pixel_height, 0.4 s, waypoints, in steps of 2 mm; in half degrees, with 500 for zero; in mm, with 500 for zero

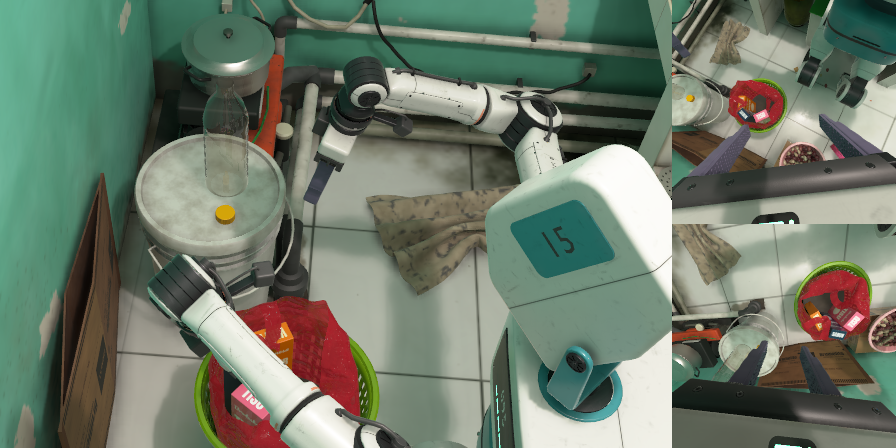R 64 1322 1159, -22 97 7, -30 0 -95, 60. L -23 1216 740, 33 92 21, 54 0 -84, 128. Camera 1988, 5 78 63, 100 -7 0

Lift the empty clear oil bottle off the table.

R288144336507518517500 L257346365520457479500
